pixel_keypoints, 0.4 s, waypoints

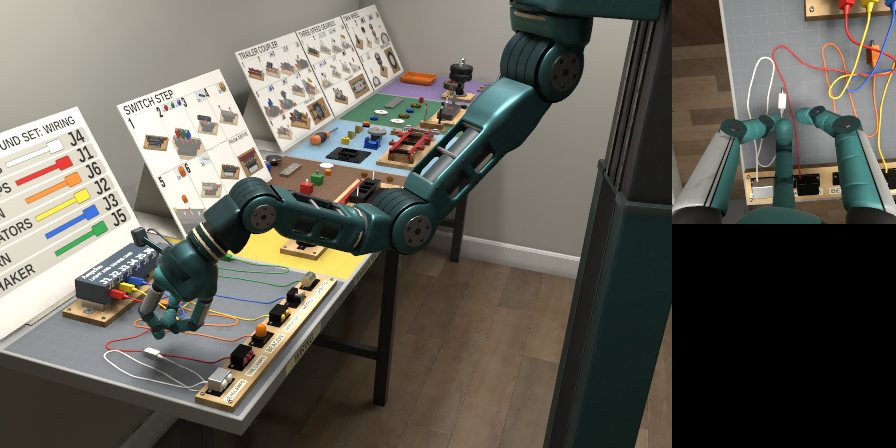R -254 159 1166, -36 79 49, 77 -4 63, 13, tips 0 -12 152, 21 12 152, 7 -4 137. Base. Camera 674, 6 -92 -39

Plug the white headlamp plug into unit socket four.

R354568497324660498341656496t500501500i500501501m500500500 B501500500
